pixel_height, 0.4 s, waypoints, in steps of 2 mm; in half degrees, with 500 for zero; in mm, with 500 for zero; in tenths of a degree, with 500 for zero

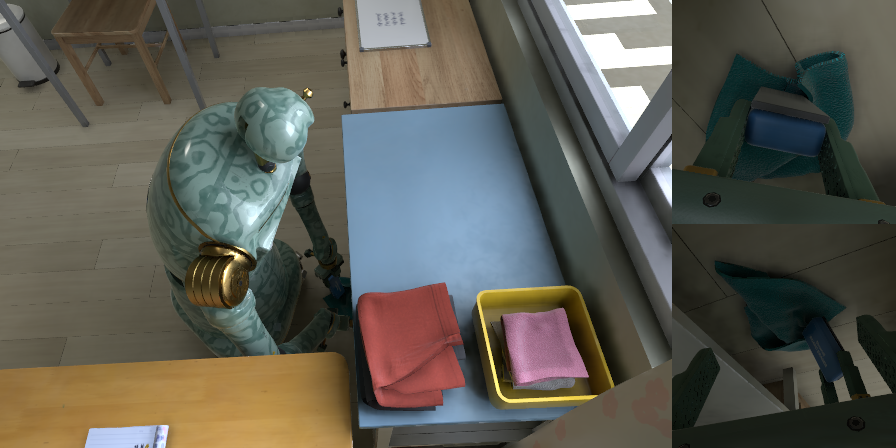R -91 1501 588, 10 91 39, -99 5 13, 105. L -112 1597 795, 6 99 -8, 66 3 75, 49. Base. Camera 1695, -5 83 55, 100 6 0

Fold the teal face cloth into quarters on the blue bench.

R335320097 L329272048504487503490 B500500500
